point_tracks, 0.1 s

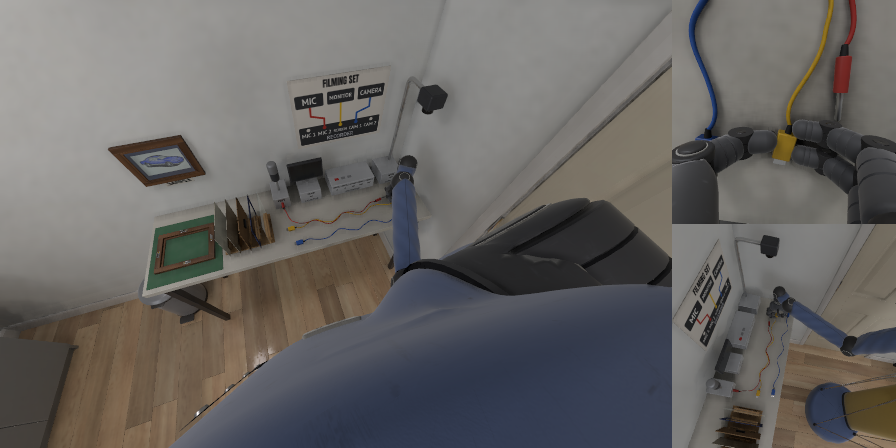R 310 -113 1182, 0 54 84, -42 -76 49, 15, tips 0 -19 159, 15 18 160, -15 19 161. Base. Camera 931, 0 -55 -84
0: (399.1, 186.2, 1.081)
1: (395.5, 204.0, 1.173)
2: (391.9, 199.3, 1.190)
3: (0.000, -0.019, 0.159)
4: (0.015, 0.018, 0.160)
5: (-0.015, 0.019, 0.161)
base: (0.000, 0.000, 0.000)

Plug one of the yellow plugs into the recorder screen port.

0: (399.0, 186.3, 1.081)
1: (394.7, 203.1, 1.177)
2: (392.6, 200.4, 1.187)
3: (0.000, -0.010, 0.152)
4: (0.015, 0.013, 0.156)
5: (-0.015, 0.012, 0.156)
